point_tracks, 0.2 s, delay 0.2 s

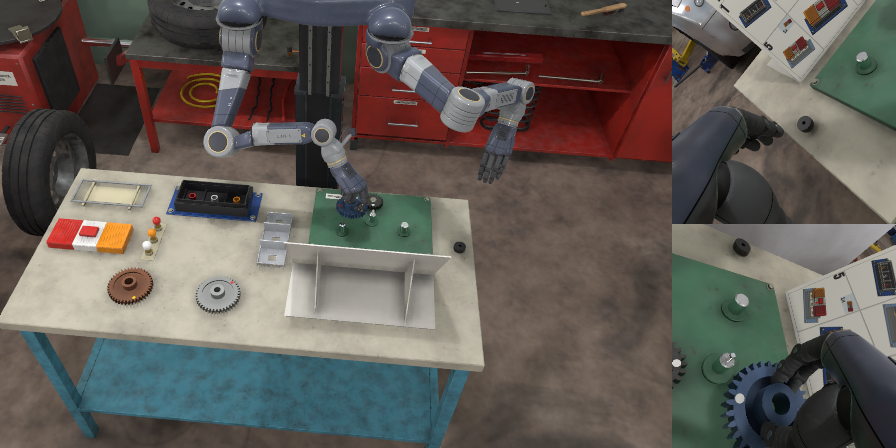R 49 -67 1834, -6 70 71, 77 49 -41, 32, tips 15 23 124, 25 69 125, 7 70 125, -10 42 57, -22 41 51. L 461 -177 1848, -4 68 73, 43 -65 63, 96, tips 15 12 123, 21 -106 124, 4 -106 125, -13 -107 122, -28 -104 102. Base. Camera 1416, 4 -68 -73
0: (354.7, 170.4, 1.749)
1: (344.6, 196.6, 1.845)
2: (358.0, 204.8, 1.823)
3: (0.015, 0.023, 0.124)
4: (0.025, 0.069, 0.125)
5: (0.007, 0.070, 0.125)
6: (-0.010, 0.042, 0.057)
7: (-0.022, 0.041, 0.051)
10: (495.8, 133.8, 1.760)
11: (491.8, 153.9, 1.884)
12: (481.2, 176.3, 1.811)
13: (0.015, 0.012, 0.123)
14: (0.021, -0.106, 0.124)
15: (0.004, -0.106, 0.125)
16: (-0.013, -0.107, 0.122)
17: (-0.028, -0.104, 0.102)
base: (0.000, 0.000, 0.000)

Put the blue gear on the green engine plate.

0: (353.8, 169.4, 1.742)
1: (346.6, 196.3, 1.837)
2: (356.2, 202.1, 1.822)
3: (0.018, 0.056, 0.113)
4: (0.022, 0.053, 0.120)
5: (0.006, 0.054, 0.119)
7: (-0.021, 0.041, 0.052)
10: (495.7, 133.7, 1.760)
11: (491.7, 153.8, 1.884)
12: (481.2, 176.3, 1.811)
